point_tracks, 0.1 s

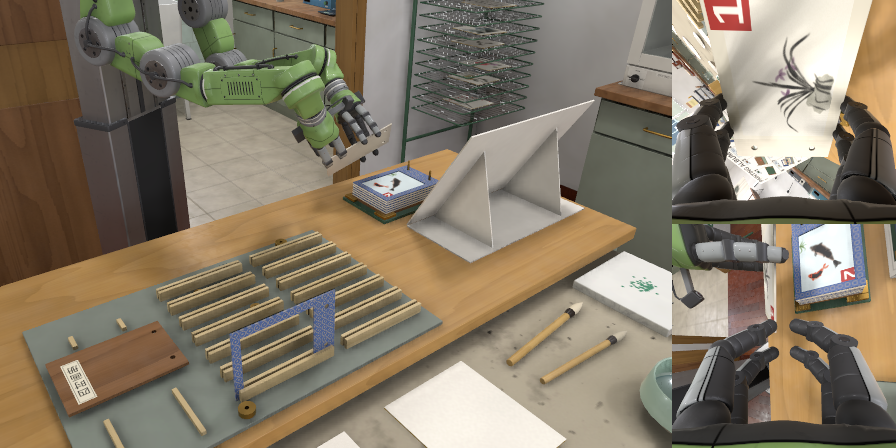R -17 -162 1298, 20 38 90, 52 74 -43, 13, tips 19 -15 146, 18 14 146, -18 15 147, -18 -14 147. L 81 -194 1418, 49 85 -18, 3 19 98, 119, tips 19 67 147, 18 -68 147, -18 -67 147, -18 67 148. Base. Camera 651, 2 -87 -49
0: (315.0, 122.0, 1.190)
1: (323.8, 145.8, 1.305)
2: (331.3, 155.8, 1.291)
3: (0.019, -0.015, 0.146)
4: (0.018, 0.014, 0.146)
5: (-0.018, 0.015, 0.147)
6: (-0.018, -0.014, 0.147)
10: (343.9, 104.2, 1.440)
11: (367.2, 152.9, 1.486)
12: (368.9, 134.3, 1.350)
13: (0.019, 0.067, 0.147)
14: (0.018, -0.068, 0.147)
15: (-0.018, -0.067, 0.147)
16: (-0.018, 0.067, 0.148)
base: (0.000, 0.000, 0.000)

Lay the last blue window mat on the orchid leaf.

0: (309.4, 127.4, 1.140)
1: (318.5, 157.4, 1.251)
2: (326.6, 167.2, 1.234)
10: (354.6, 105.2, 1.410)
11: (369.2, 154.5, 1.473)
12: (381.0, 145.3, 1.351)
13: (0.019, 0.050, 0.150)
14: (0.018, -0.041, 0.151)
15: (-0.018, -0.038, 0.151)
16: (-0.018, 0.039, 0.152)
